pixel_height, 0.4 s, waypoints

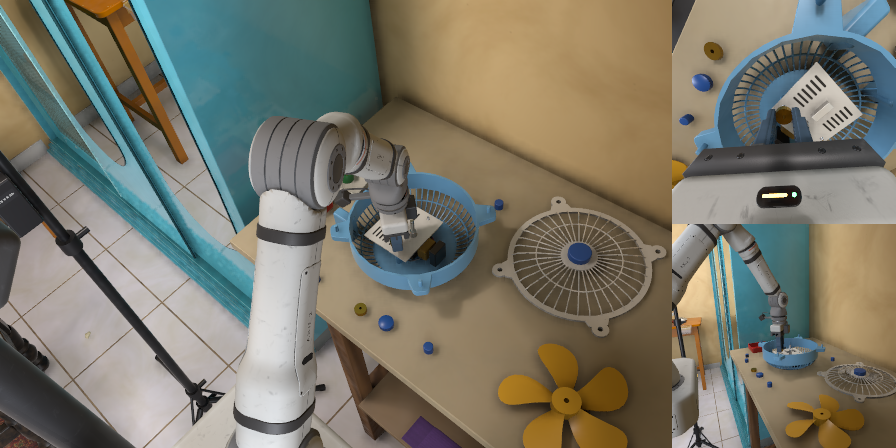R -41 1015 745, 0 100 1, -8 -1 100, 22. Camera 1095, -12 78 61, 99 16 0

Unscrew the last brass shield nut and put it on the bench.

R387229124500529500478
